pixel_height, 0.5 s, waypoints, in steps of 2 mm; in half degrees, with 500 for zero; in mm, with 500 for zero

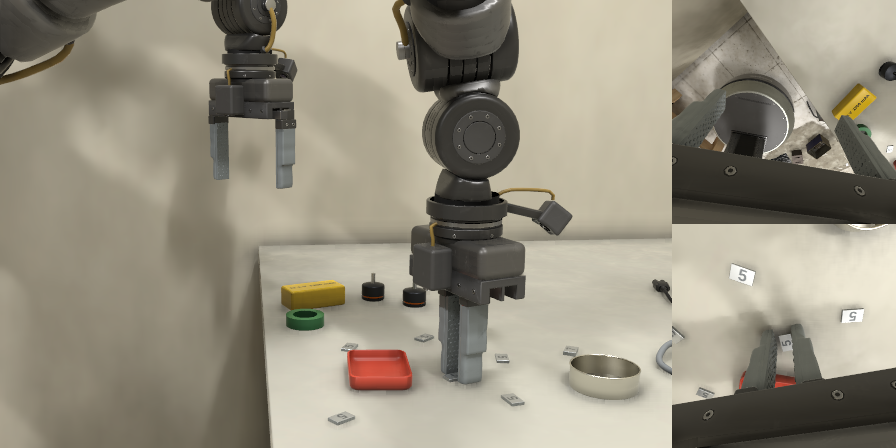R 115 259 689, 0 100 0, 45 0 -89, 16. L -108 128 1023, 0 100 0, 74 0 -67, 110. Camera 1071, 0 18 98, 100 -1 0

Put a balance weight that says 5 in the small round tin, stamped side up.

R461354410500500500484 L251174471
